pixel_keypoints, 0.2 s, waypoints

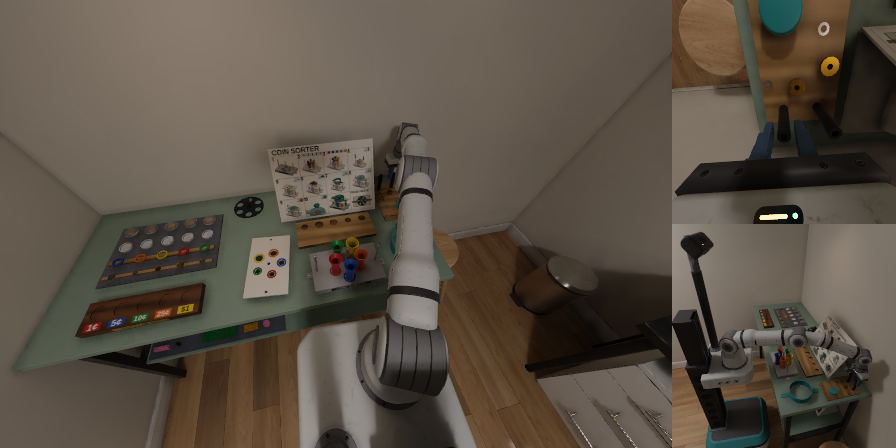R 272 -227 1051, -2 55 83, -97 17 -14, 28. Base. Camera 748, 0 -63 -77

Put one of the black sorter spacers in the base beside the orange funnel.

R563396499559425498554427501 B501500500
